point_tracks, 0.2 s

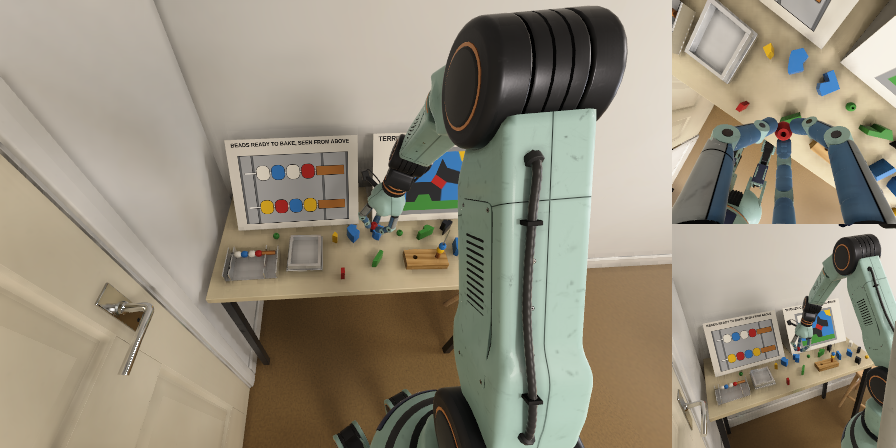R 108 1 789, -19 57 80, 97 -2 24, 16, tips 0 -17 146, 13 9 147, -13 8 146. Base. Camera 1519, 0 -66 -75
0: (388.2, 195.6, 0.693)
1: (367.6, 223.3, 0.785)
2: (379.7, 223.1, 0.794)
3: (0.000, -0.017, 0.146)
4: (0.013, 0.009, 0.147)
5: (-0.013, 0.008, 0.146)
base: (0.000, 0.000, 0.000)

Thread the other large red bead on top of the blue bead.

0: (408.6, 195.6, 0.676)
1: (388.3, 222.5, 0.773)
2: (395.7, 222.9, 0.776)
3: (-0.001, -0.009, 0.143)
4: (0.001, 0.002, 0.140)
5: (-0.003, 0.003, 0.141)
